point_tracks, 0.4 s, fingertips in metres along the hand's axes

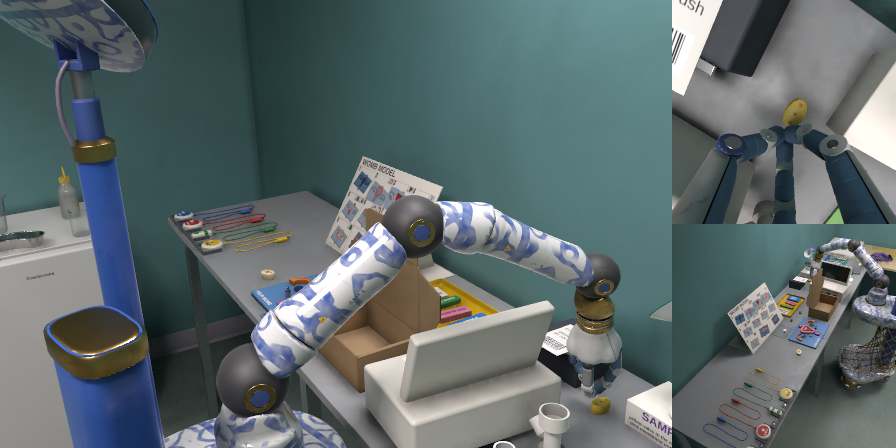R 468 298 1196, 17 85 50, 47 37 -80, 0, tips 0 -7 146, 7 4 147, -7 5 146. Base. Camera 1657, -5 -94 -34
0: (593.1, 335.7, 1.136)
1: (587.3, 382.9, 1.204)
2: (595.8, 389.2, 1.188)
3 thumb: (0.000, -0.007, 0.146)
4 index: (0.007, 0.004, 0.147)
5 middle: (-0.007, 0.005, 0.146)
base: (0.000, 0.000, 0.000)

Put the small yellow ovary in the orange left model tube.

0: (597.0, 330.6, 1.143)
1: (589.1, 380.2, 1.206)
2: (598.3, 385.9, 1.191)
3 thumb: (0.000, -0.011, 0.146)
4 index: (0.008, 0.005, 0.146)
5 middle: (-0.009, 0.007, 0.146)
